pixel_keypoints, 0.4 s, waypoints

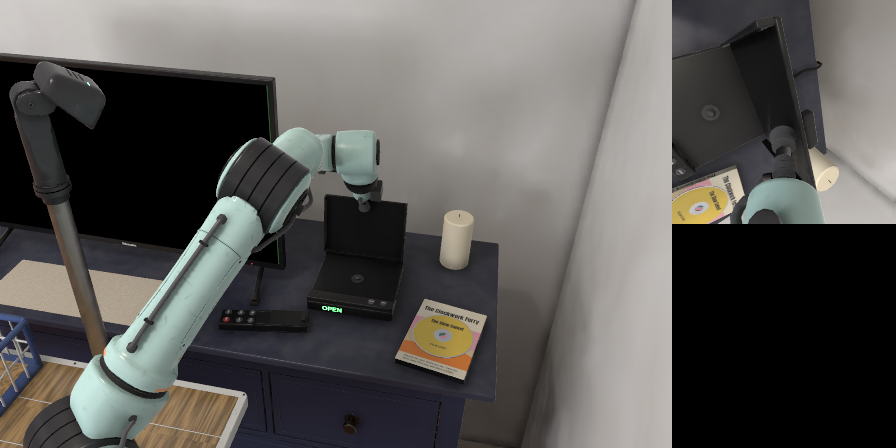R 61 -36 1332, 10 49 86, 20 -86 47, 40. Camera 882, 0 -83 -56

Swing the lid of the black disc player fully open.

R523449477526513479531476479
